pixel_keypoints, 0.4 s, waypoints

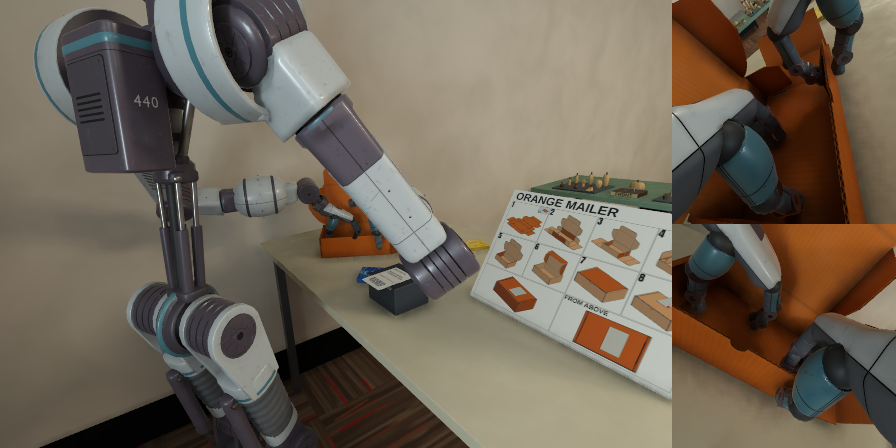R 152 69 1227, 9 95 30, 7 -30 95, 8, tips 19 44 151, 30 71 152, 6 74 152. L 31 73 1324, 8 95 31, -93 18 -31, 75, tips 20 -8 153, 28 -106 154, 6 -103 154. Base. Camera 481, -9 -95 -29

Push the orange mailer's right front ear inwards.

R538479504540530500540524508t505497502i500507501m500506502 L504491504496538505516532502t501497501i501502500m500498501 B500500500
